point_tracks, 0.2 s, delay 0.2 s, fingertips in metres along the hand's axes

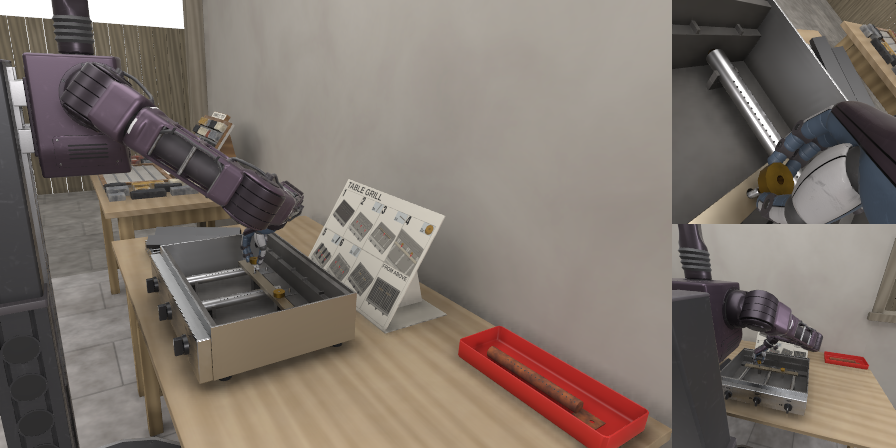R -204 89 1168, -4 95 30, -79 -22 58, 19, tips 13 25 104, 20 56 105, 5 57 105, -9 35 47, -18 35 43. Base. Camera 537, 3 -95 -31
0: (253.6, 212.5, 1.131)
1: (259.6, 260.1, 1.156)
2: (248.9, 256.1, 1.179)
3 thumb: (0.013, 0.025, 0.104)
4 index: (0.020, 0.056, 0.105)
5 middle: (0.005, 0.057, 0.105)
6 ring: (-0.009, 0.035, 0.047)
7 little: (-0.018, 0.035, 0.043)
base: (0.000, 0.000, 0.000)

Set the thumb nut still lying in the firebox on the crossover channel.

0: (253.2, 213.8, 1.131)
1: (257.7, 260.5, 1.161)
2: (251.0, 258.0, 1.175)
3 thumb: (0.014, 0.038, 0.100)
4 index: (0.019, 0.049, 0.103)
5 middle: (0.005, 0.050, 0.103)
6 ring: (-0.009, 0.035, 0.048)
